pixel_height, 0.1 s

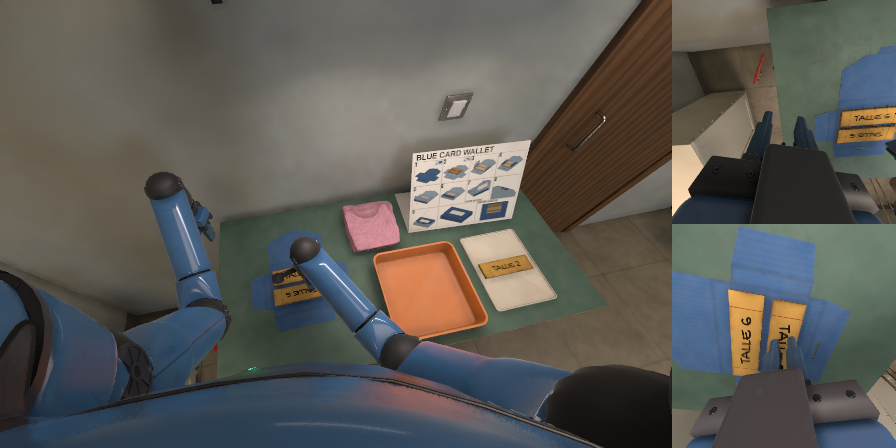R -76 818 302, 0 100 1, 55 1 -84, 12. L -396 704 411, -1 100 2, 100 1 -7, 33. Base. Camera 889, 0 84 54, 100 0 0

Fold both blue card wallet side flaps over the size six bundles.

R316280078499482499489 L204234185500500500467 B500500500
